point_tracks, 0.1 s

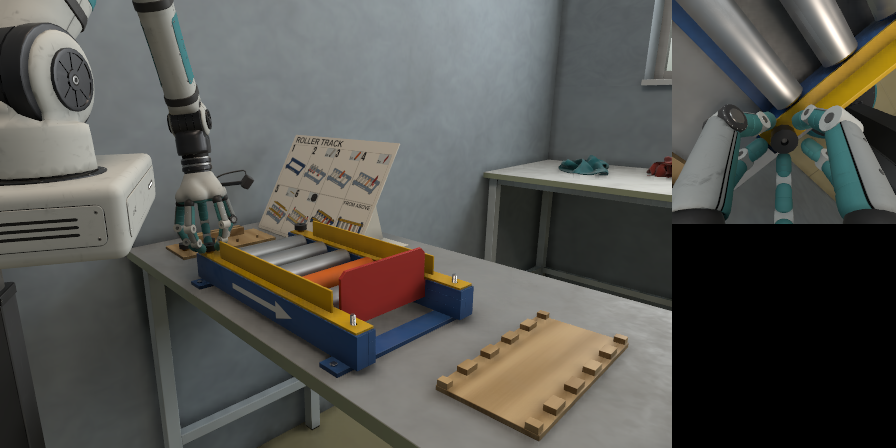R -265 40 1015, 12 98 14, -80 18 -57, 39, tips 0 -27 147, 26 -8 147, 16 23 147, -17 22 147, -26 -8 147. Base. Camera 378, -2 -97 -26
0: (199.1, 185.1, 0.999)
1: (221.4, 239.5, 1.032)
2: (194.3, 245.2, 0.998)
3: (0.000, -0.027, 0.147)
4: (0.026, -0.008, 0.147)
5: (0.016, 0.023, 0.147)
6: (-0.017, 0.022, 0.147)
7: (-0.026, -0.008, 0.147)
base: (0.000, 0.000, 0.000)

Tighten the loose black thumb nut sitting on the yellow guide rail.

0: (199.1, 185.2, 0.998)
1: (221.0, 239.7, 1.031)
2: (194.8, 245.1, 0.999)
3: (0.000, -0.025, 0.147)
4: (0.024, -0.007, 0.147)
5: (0.015, 0.021, 0.147)
6: (-0.016, 0.021, 0.147)
7: (-0.025, -0.008, 0.147)
